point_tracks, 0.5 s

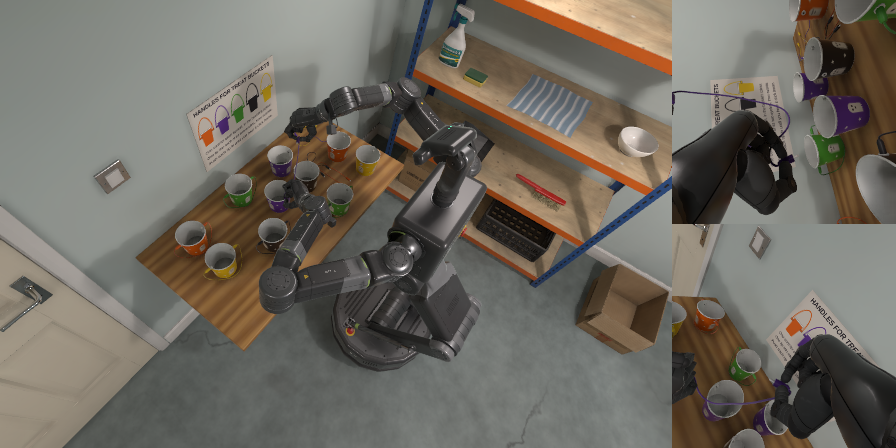R -129 -283 1278, -26 49 83, -96 -23 -17, 0, tips 19 35 107, 19 55 109, 6 46 62, -10 43 56, -22 41 51. L -183 -90 1342, -80 17 58, -16 86 -48, 0, tips 18 -35 106, 19 -55 108, 7 -45 63, -10 -43 56, -22 -42 51. Base. Camera 2143, 7 -52 -85
0: (303.2, 112.7, 1.178)
1: (299.5, 139.5, 1.279)
2: (293.5, 137.9, 1.276)
3: (0.019, 0.035, 0.107)
4: (0.019, 0.055, 0.109)
5: (0.006, 0.046, 0.062)
6: (-0.010, 0.043, 0.056)
7: (-0.022, 0.041, 0.051)
10: (308.8, 189.9, 1.272)
11: (282.4, 199.9, 1.337)
12: (283.7, 195.1, 1.347)
13: (0.018, -0.035, 0.106)
14: (0.019, -0.055, 0.108)
15: (0.007, -0.045, 0.063)
16: (-0.010, -0.043, 0.056)
17: (-0.022, -0.042, 0.051)
base: (0.000, 0.000, 0.000)

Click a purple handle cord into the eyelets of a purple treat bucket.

0: (305.5, 122.8, 1.241)
1: (304.7, 149.2, 1.341)
2: (299.0, 149.1, 1.336)
3: (0.018, 0.043, 0.103)
4: (0.020, 0.047, 0.104)
5: (0.006, 0.045, 0.063)
7: (-0.022, 0.041, 0.052)
10: (301.9, 189.7, 1.240)
11: (285.7, 206.9, 1.328)
12: (286.5, 202.0, 1.337)
13: (0.019, -0.043, 0.102)
14: (0.020, -0.049, 0.105)
16: (-0.011, -0.043, 0.056)
17: (-0.022, -0.041, 0.051)
